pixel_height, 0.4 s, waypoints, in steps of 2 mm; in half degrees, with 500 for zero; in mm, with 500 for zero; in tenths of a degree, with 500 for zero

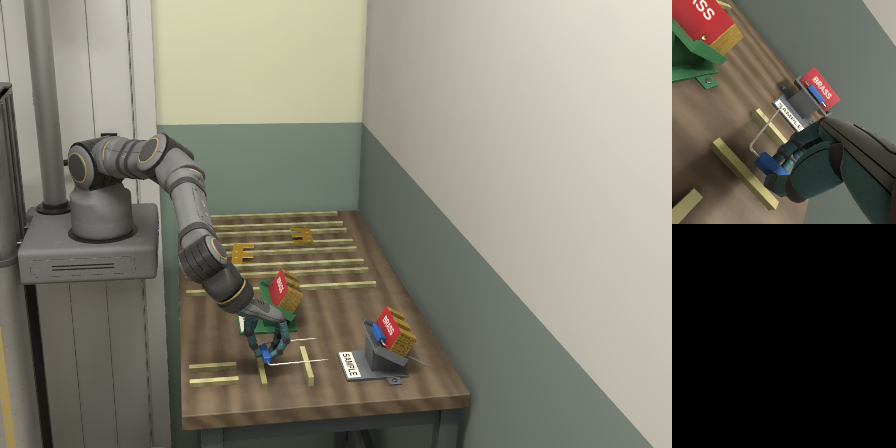R -100 722 1256, 0 100 -1, 97 0 24, 11, tips 13 27 104, 18 50 105, 4 51 105. Base. Camera 1626, 1 36 93, 100 -3 0

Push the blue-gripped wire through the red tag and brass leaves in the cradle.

R240279498496504529489t500505498i499496499m500498499 B500500500
